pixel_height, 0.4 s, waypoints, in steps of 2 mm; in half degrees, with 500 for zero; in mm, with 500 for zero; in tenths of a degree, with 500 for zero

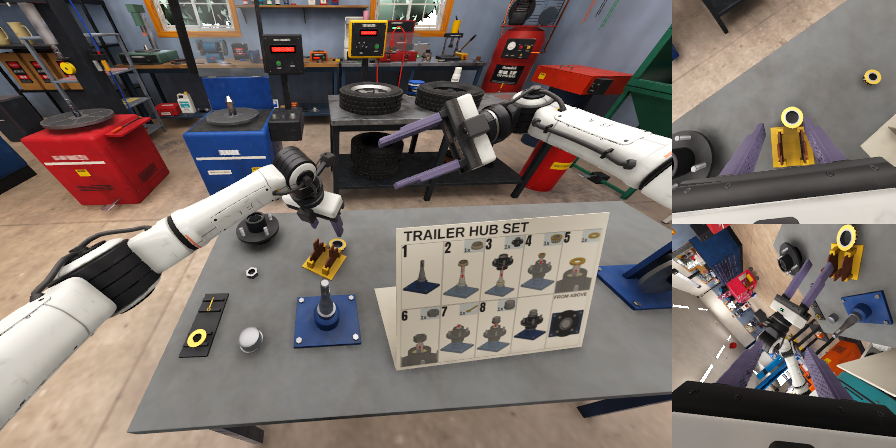R 109 202 397, -94 30 -19, 34 67 -66, 76. L -25 431 460, 19 91 37, 90 -1 -44, 68. Base. Camera 1338, 0 67 74, 100 0 0

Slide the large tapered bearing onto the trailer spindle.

R399145584503518528500 L336232438499504501500 B500500500
